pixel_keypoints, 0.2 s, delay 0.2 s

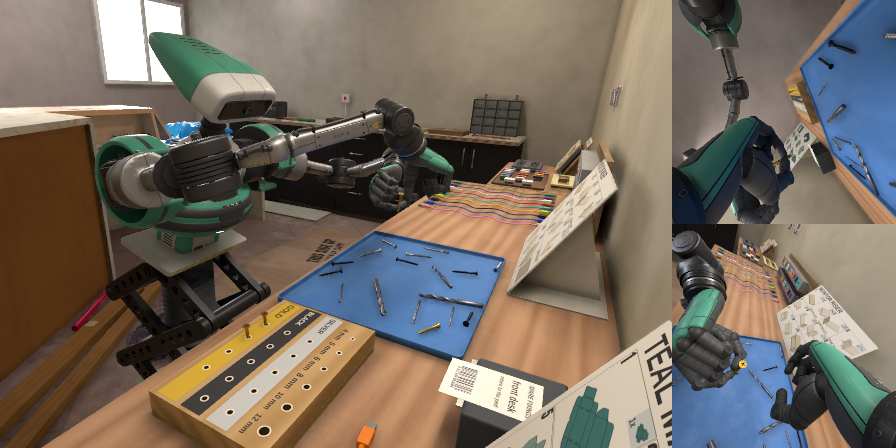R 184 -49 871, 1 88 47, 86 -24 44, 13, tips 17 27 106, 17 66 108, 7 43 74, -10 41 66, -21 39 59. L 145 -35 933, 40 60 -70, 90 -11 42, 0, tips 18 -38 106, 19 -53 108, 7 -44 65, -10 -42 57, -22 -41 52. Base. Camera 426, 4 -95 -32

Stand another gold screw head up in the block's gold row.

R580384534567466530581460533t500500500i500500500m500500500r500500500l500500500 L538434500t500497498i501505497r500500500l501500500 B500500500
